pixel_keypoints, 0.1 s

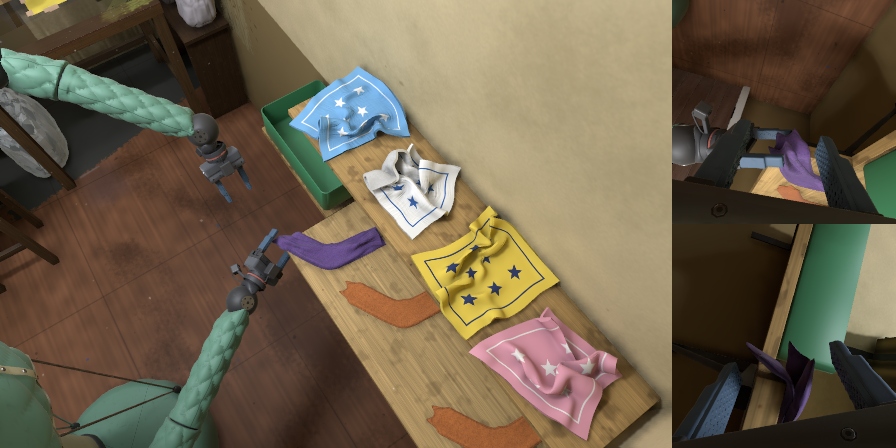R -160 53 1426, 49 -79 38, -45 -60 -66, 78. L -284 -94 1404, 34 74 57, 78 -56 26, 58. Base. Camera 2079, -2 -43 -90

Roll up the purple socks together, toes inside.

R426567505457532505439503505 L382400500 B500500500
